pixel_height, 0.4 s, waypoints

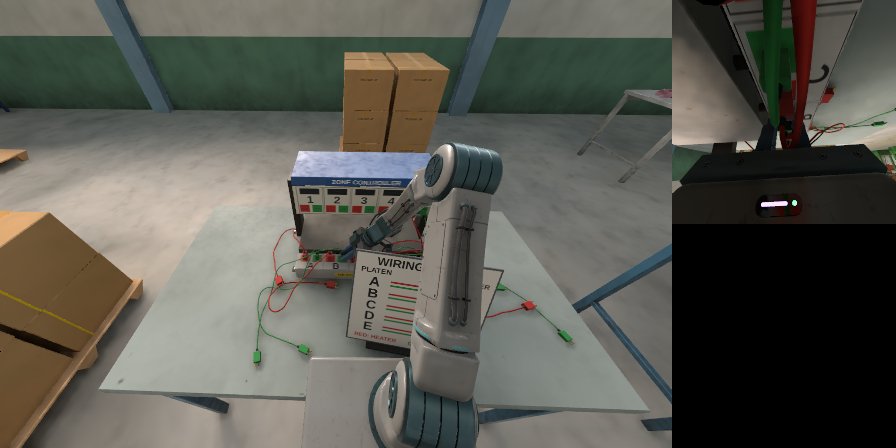R 33 685 521, -62 78 2, -2 1 -100, 19. Base. Camera 766, 0 70 71, 100 0 0

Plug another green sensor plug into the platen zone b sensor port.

R344255081500500500510 B500500500
